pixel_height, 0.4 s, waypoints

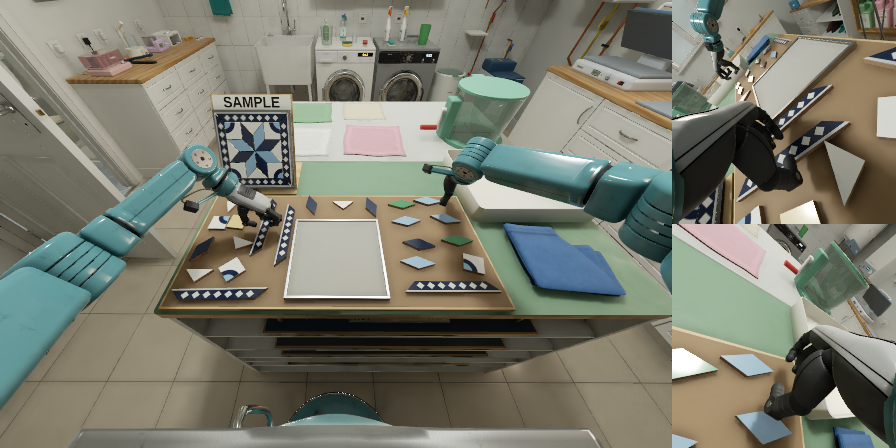R 329 460 512, 0 100 0, 48 0 88, 24, tips 16 19 106, 17 73 107, 6 43 74. L -204 479 412, 0 100 0, -100 0 0, 18, tips 17 -24 107, 17 -70 107, 6 -44 74. Base. Head 0 49. Camera 511, 0 75 66, 100 0 0

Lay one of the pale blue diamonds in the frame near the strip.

R443196051500500500501t500499500i500500500m500500500 L262227026499506499501t500500499i500500500m500500500 B500500500 E499500
